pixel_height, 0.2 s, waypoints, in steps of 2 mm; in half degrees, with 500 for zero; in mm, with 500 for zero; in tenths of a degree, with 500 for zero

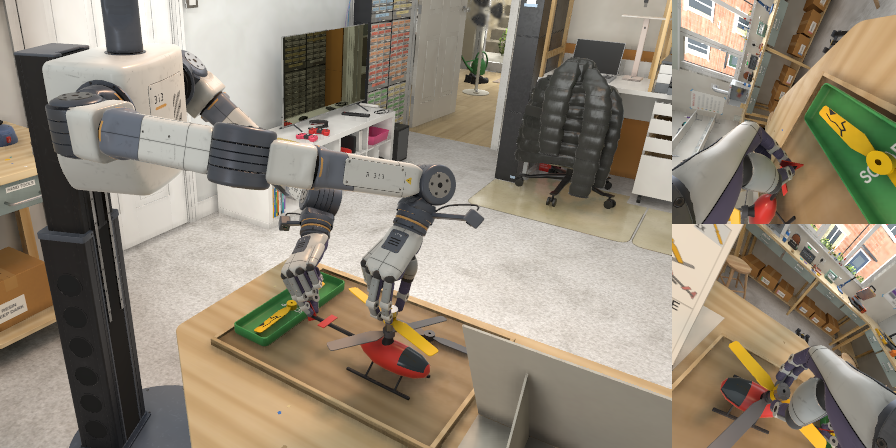R 111 558 854, 0 100 -1, -66 -1 -76, 27, tips 14 26 124, 24 68 125, 6 67 126, -10 43 56, -22 41 51. L -29 627 959, 33 87 -37, 61 10 78, 0, tips 16 -40 124, 17 -52 126, 6 -45 62, -10 -44 56, -22 -42 51. Base. Camera 1521, 1 42 91, 100 -3 0

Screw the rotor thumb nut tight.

R390308482501446501502t500499500i500501500m500503500r500499502l501498502 L310307447500500500500t501489496i501512496m500500500r500500500l501500500 B500500500
